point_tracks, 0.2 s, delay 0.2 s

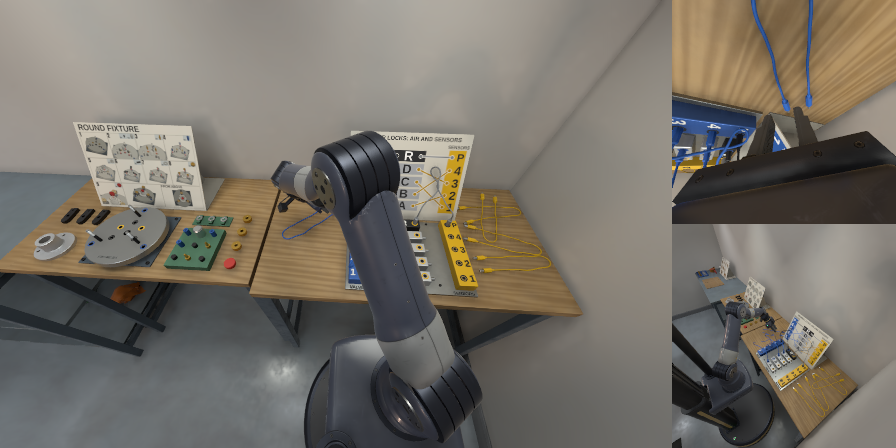R -44 -59 801, 37 28 89, -68 -56 46, 30. Base. Camera 662, 0 -63 -78
0: (305.8, 192.2, 0.695)
1: (327.2, 209.8, 0.790)
2: (317.8, 202.2, 0.813)
base: (0.000, 0.000, 0.000)

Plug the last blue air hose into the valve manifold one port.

0: (300.1, 202.7, 0.710)
1: (328.2, 209.8, 0.797)
2: (319.1, 202.2, 0.820)
